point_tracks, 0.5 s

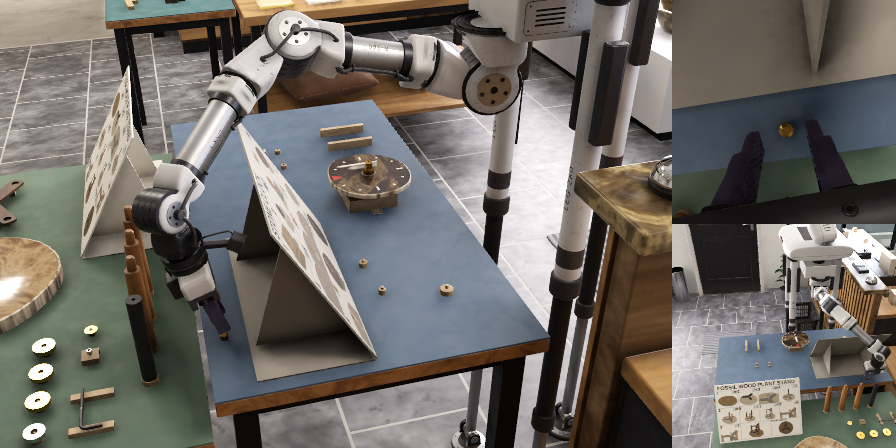R -190 152 1257, 30 76 57, 30 50 -82, 37. Base. Camera 834, -3 -85 -53
0: (188.6, 262.4, 1.188)
1: (215.8, 306.1, 1.280)
2: (221.7, 326.8, 1.234)
base: (0.000, 0.000, 0.000)

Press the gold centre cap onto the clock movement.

0: (190.8, 266.1, 1.192)
1: (217.7, 309.5, 1.284)
2: (223.7, 330.2, 1.238)
